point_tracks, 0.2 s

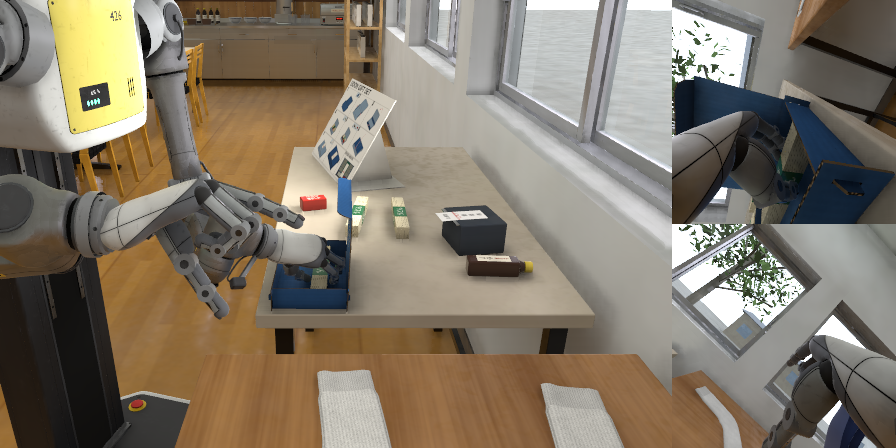R -85 40 607, 76 62 18, 65 -74 -16, 74, tips 9 -10 133, 16 112 134, 7 47 80, -11 44 71. L -33 107 1166, 27 48 84, -96 15 22, 38, tips 14 -23 134, 26 -76 136, 7 -77 136, -11 -46 61. Base. Camera 573, 0 -92 -39
0: (161.0, 188.5, 0.585)
1: (226.5, 293.4, 0.614)
2: (282.4, 227.8, 0.599)
3: (0.009, -0.010, 0.133)
4: (0.016, 0.112, 0.134)
5: (0.007, 0.047, 0.080)
6: (-0.011, 0.044, 0.071)
10: (299.9, 249.8, 1.065)
11: (305.2, 277.7, 1.172)
12: (332.6, 274.0, 1.159)
13: (0.014, -0.023, 0.134)
14: (0.026, -0.076, 0.136)
15: (0.007, -0.077, 0.136)
16: (-0.011, -0.046, 0.061)
base: (0.000, 0.000, 0.000)

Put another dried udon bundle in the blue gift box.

0: (161.0, 188.6, 0.586)
1: (226.7, 293.3, 0.614)
2: (282.3, 227.9, 0.599)
3: (0.009, -0.011, 0.133)
4: (0.016, 0.112, 0.135)
6: (-0.011, 0.044, 0.070)
10: (299.9, 249.8, 1.065)
11: (305.4, 277.7, 1.172)
12: (332.3, 274.1, 1.160)
13: (0.014, -0.024, 0.134)
14: (0.026, -0.077, 0.136)
15: (0.007, -0.076, 0.136)
16: (-0.011, -0.045, 0.066)
